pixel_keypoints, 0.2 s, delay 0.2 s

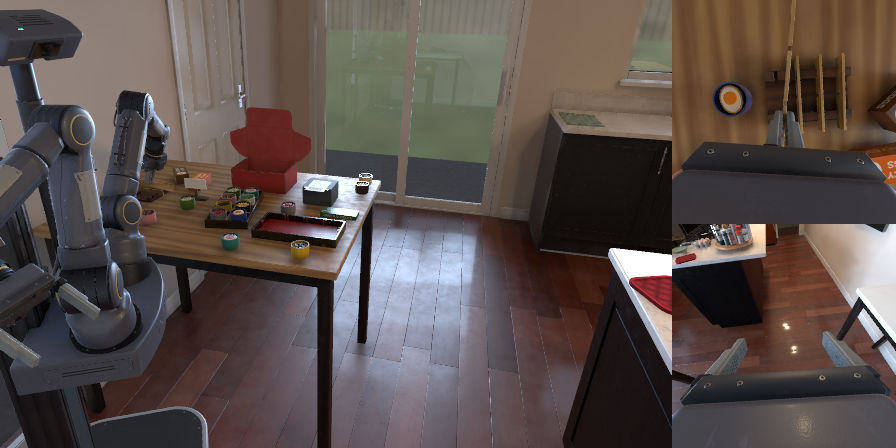R -422 168 752, 82 57 -1, -29 40 -87, 110. L -738 -169 1921, -35 78 53, 40 -38 83, 4. Base. Camera 758, 2 -90 -43

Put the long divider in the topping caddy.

R166594500258626500193701500 L326386494326423497322425503 B500500500
